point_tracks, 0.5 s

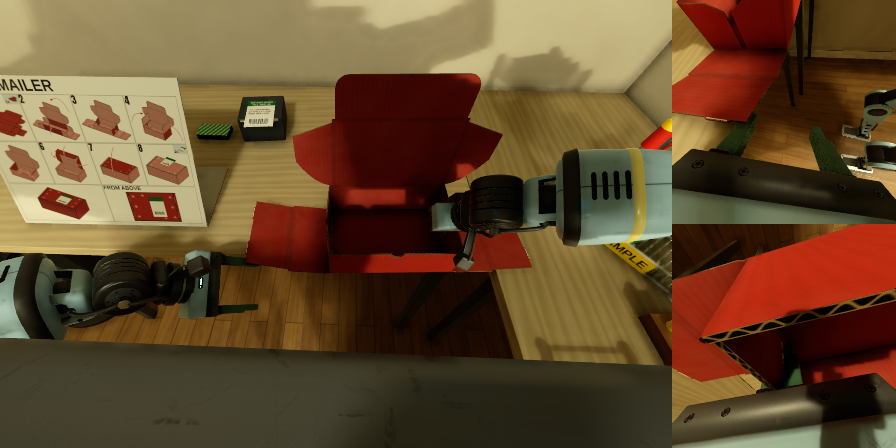R 235 4 618, 0 16 99, -100 0 0, 3. L -169 122 558, 70 17 70, 4 96 -27, 74. Base. Head 2 56. Camera 1334, 0 -57 -82
0: (466.8, 214.3, 0.500)
1: (446.6, 224.8, 0.618)
2: (436.5, 224.7, 0.618)
10: (186.0, 283.0, 0.475)
11: (249.3, 308.6, 0.546)
12: (251.2, 260.5, 0.571)
base: (0.000, 0.000, 0.000)
head: (0.039, 0.971)

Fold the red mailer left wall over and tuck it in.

0: (465.5, 217.7, 0.506)
1: (445.8, 226.8, 0.625)
2: (436.2, 226.8, 0.625)
10: (202.0, 243.9, 0.470)
11: (257.6, 280.7, 0.543)
12: (275.1, 235.8, 0.540)
